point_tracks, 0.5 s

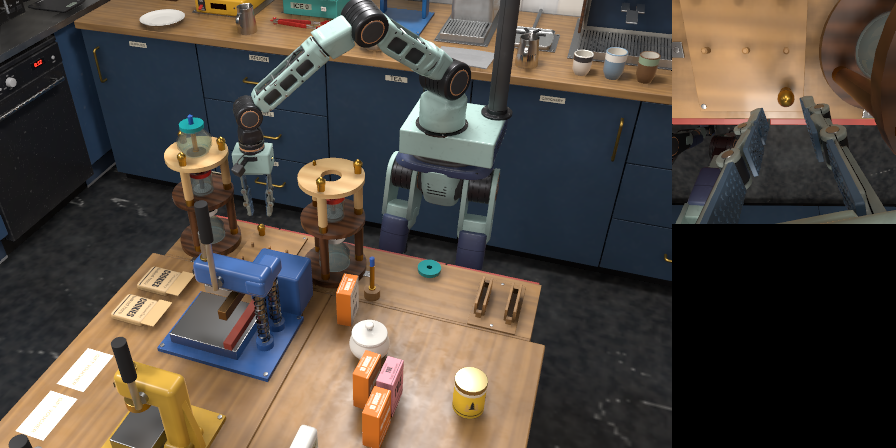R -203 -45 1856, 4 80 60, -99 -3 10, 38. Base. Camera 1172, -3 -80 -60
0: (253.8, 167.9, 1.783)
1: (269.3, 206.3, 1.853)
2: (247.9, 205.8, 1.858)
base: (0.000, 0.000, 0.000)

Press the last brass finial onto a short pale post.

0: (254.0, 173.2, 1.794)
1: (269.1, 211.3, 1.863)
2: (247.8, 210.6, 1.869)
